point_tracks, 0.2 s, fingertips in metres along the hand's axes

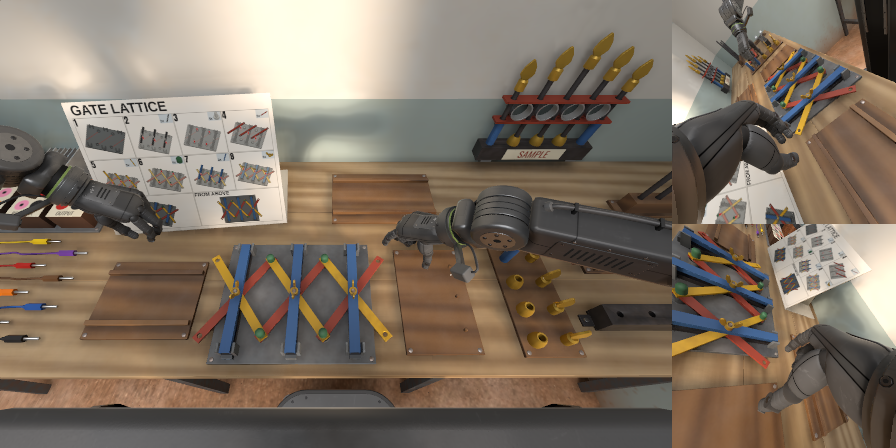R 135 56 555, -1 57 82, -82 -47 32, 51, tips 13 -4 104, 12 83 105, 5 37 62, -9 34 55, -18 33 50. L -361 19 532, -1 57 82, -100 0 -1, 20, tips 13 -23 104, 20 -56 105, 6 -56 105, -8 -34 56, -18 -33 50. Base. Head 0 55. Camera 597, 0 -57 -82
0: (419.8, 215.0, 0.456)
1: (420.9, 261.2, 0.543)
2: (388.1, 242.7, 0.566)
3 thumb: (0.013, -0.004, 0.104)
4 index: (0.012, 0.083, 0.105)
5 middle: (0.005, 0.037, 0.062)
6 ring: (-0.009, 0.034, 0.055)
7 little: (-0.018, 0.033, 0.050)
10: (97.8, 190.5, 0.433)
11: (130.4, 233.4, 0.531)
12: (152.2, 233.4, 0.532)
13 thumb: (0.013, -0.023, 0.104)
14 index: (0.020, -0.056, 0.105)
15 middle: (0.006, -0.056, 0.105)
16 ring: (-0.008, -0.034, 0.056)
17 little: (-0.018, -0.033, 0.050)
base: (0.000, 0.000, 0.000)
head: (0.000, 0.959)

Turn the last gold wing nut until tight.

done
